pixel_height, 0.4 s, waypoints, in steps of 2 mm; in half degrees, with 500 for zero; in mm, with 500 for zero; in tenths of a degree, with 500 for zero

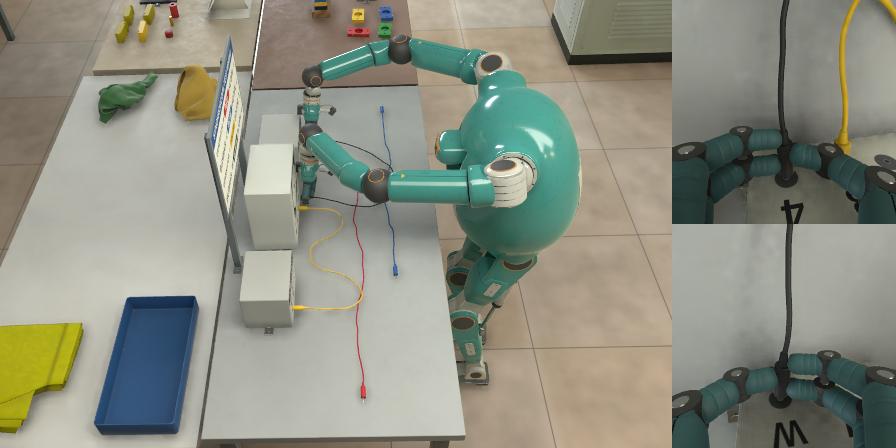R -147 1495 1755, -11 97 -21, 10 -20 -98, 6, tips 0 -13 129, 12 11 129, -12 9 131. L -146 1497 1479, -11 98 -13, -11 -15 -98, 5, tips 0 12 129, 12 -9 130, -12 -9 130. Base. Camera 2385, -3 74 67, 100 4 0

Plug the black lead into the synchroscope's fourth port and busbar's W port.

R304140445500499500494t500516489i500487492m500488494 L302198444500501500495t500484490i500512492m500515491 B500500500
